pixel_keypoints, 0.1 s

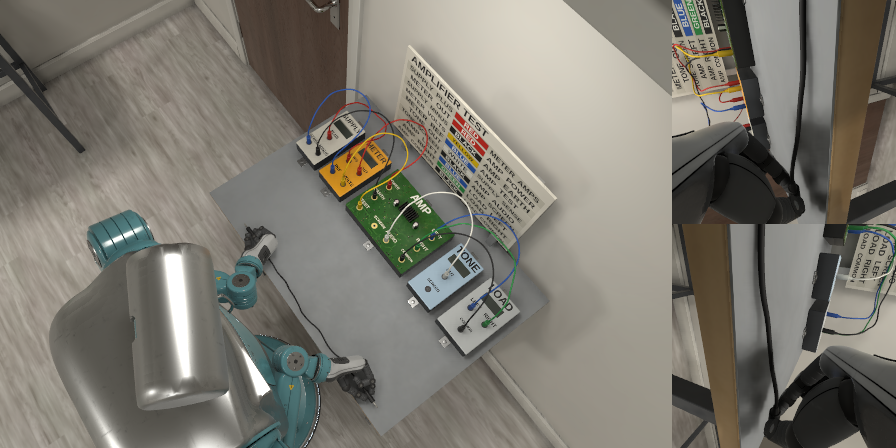R 74 402 1263, 49 83 28, 81 -55 22, 0, tips 15 37 123, 16 59 124, 7 44 64. L -221 26 1411, -48 -42 77, -81 55 -21, 0, tips 16 -36 123, 16 -57 125, 7 -44 64. Base. Camera 1348, 0 -36 -93

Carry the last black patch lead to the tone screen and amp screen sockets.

R517683470535741481542734481t500504499i500495499m500501498 L440524474420503481426497482t500495499i500505498m500499499 B500500500
